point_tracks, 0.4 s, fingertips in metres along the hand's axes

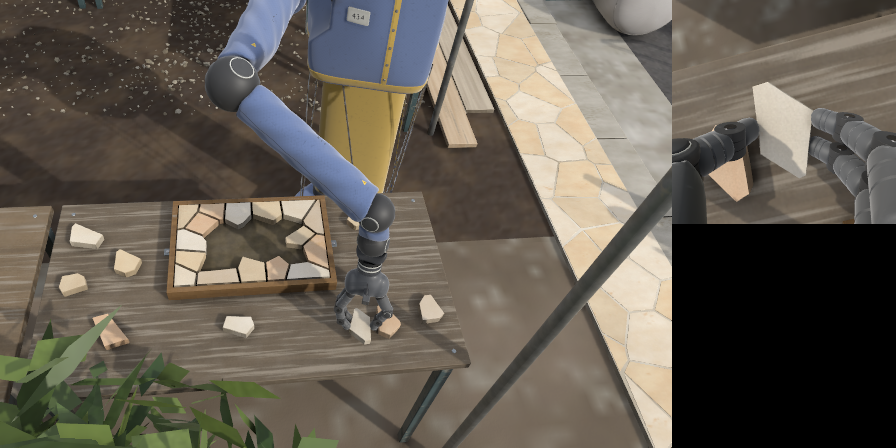R 67 259 1461, -9 83 55, -98 -16 8, 47, tips 0 -35 176, 15 35 178, -15 34 178. Base. Camera 1369, 9 -61 -79
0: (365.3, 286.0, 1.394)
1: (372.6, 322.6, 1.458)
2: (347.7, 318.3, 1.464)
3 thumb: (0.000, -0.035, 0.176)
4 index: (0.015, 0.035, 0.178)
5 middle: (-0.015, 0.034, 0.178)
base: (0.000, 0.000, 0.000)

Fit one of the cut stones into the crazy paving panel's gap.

0: (352.3, 270.1, 1.395)
1: (352.4, 307.5, 1.458)
2: (335.0, 299.2, 1.472)
3 thumb: (0.000, -0.015, 0.170)
4 index: (0.015, 0.019, 0.174)
5 middle: (-0.015, 0.020, 0.174)
